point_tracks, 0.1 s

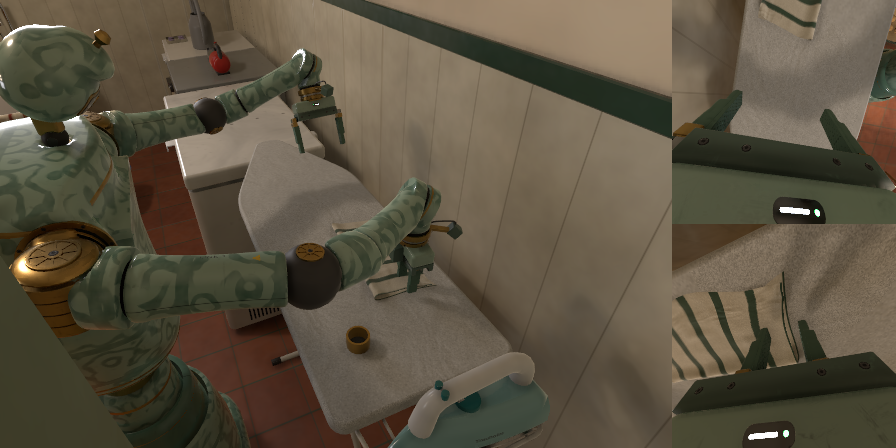R 154 120 915, 2 77 64, 30 61 -74, 40. L -39 -222 1173, 21 95 23, -92 27 -27, 110. Camera 1561, -5 -80 -60
0: (411.2, 236.8, 0.838)
1: (400.4, 268.7, 0.937)
2: (412.0, 288.0, 0.893)
10: (311.7, 99.4, 1.146)
11: (299.1, 148.4, 1.155)
12: (342.5, 138.4, 1.191)

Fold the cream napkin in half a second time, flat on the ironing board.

0: (409.8, 242.7, 0.849)
1: (399.3, 273.5, 0.948)
2: (410.5, 292.8, 0.904)
10: (311.7, 99.4, 1.146)
11: (299.1, 148.5, 1.155)
12: (342.5, 138.4, 1.191)
